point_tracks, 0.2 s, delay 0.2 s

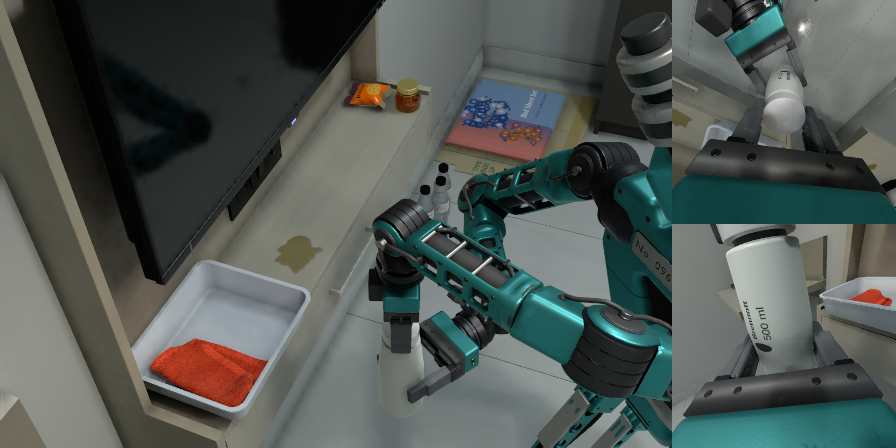R 100 239 1276, -83 46 -31, -54 -56 62, 70. L 96 154 1197, 5 71 70, -7 70 -71, 53. Camera 1946, -5 -72 -69
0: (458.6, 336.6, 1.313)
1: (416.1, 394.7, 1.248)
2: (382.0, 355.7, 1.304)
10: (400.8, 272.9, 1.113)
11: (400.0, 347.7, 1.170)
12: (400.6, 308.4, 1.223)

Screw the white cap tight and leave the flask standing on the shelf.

0: (445.8, 325.9, 1.331)
1: (417.6, 388.0, 1.258)
2: (381.0, 362.3, 1.297)
10: (400.7, 272.1, 1.111)
11: (383.7, 338.8, 1.181)
12: (416.6, 316.1, 1.208)
